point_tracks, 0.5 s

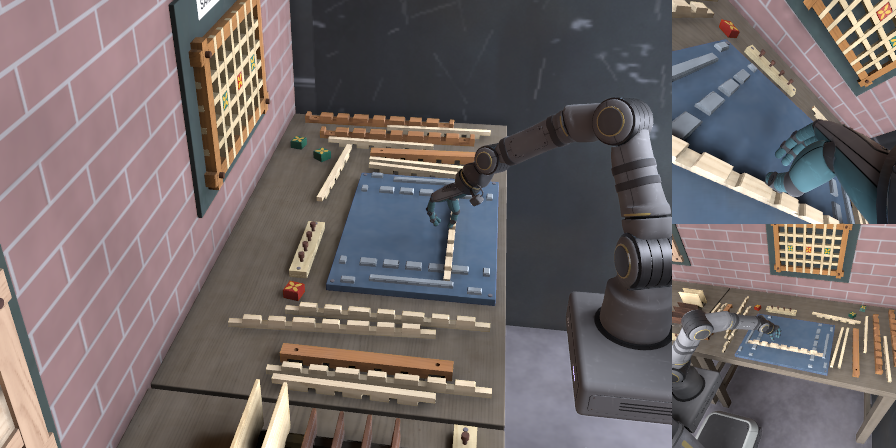R 253 -4 1881, 6 82 57, -90 -21 39, 20, tips 13 23 104, 17 56 105, 3 55 105. Base. Camera 1072, -2 -84 -54
0: (443.4, 178.2, 1.812)
1: (450.5, 223.3, 1.873)
2: (434.3, 219.7, 1.888)
3: (0.013, 0.023, 0.104)
4: (0.017, 0.056, 0.105)
5: (0.003, 0.055, 0.105)
base: (0.000, 0.000, 0.000)

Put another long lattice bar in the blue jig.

0: (424.5, 197.3, 1.739)
1: (430.2, 246.1, 1.792)
2: (417.7, 238.7, 1.819)
5: (0.003, 0.056, 0.105)
